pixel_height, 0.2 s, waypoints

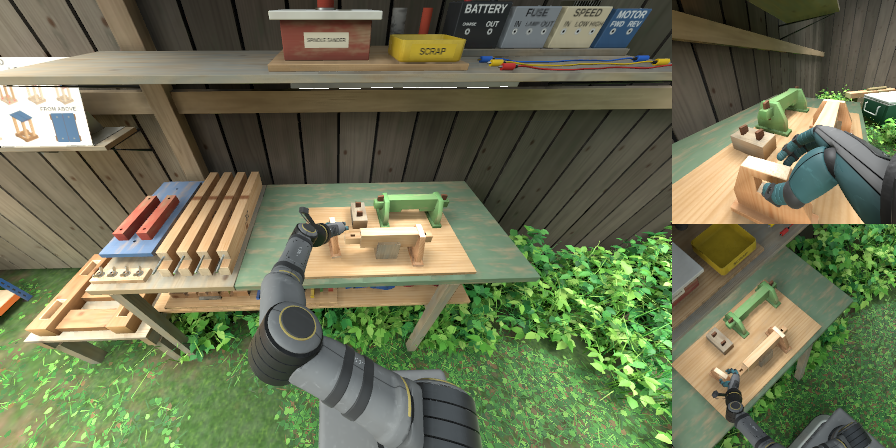R -8 569 587, -13 68 73, 99 0 17, 32, tips 13 18 104, 18 62 105, 4 62 105. Base. Camera 699, 0 69 73, 100 0 0

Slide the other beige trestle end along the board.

R333227121500500500504t500497500i500501500m500500500 B500501500
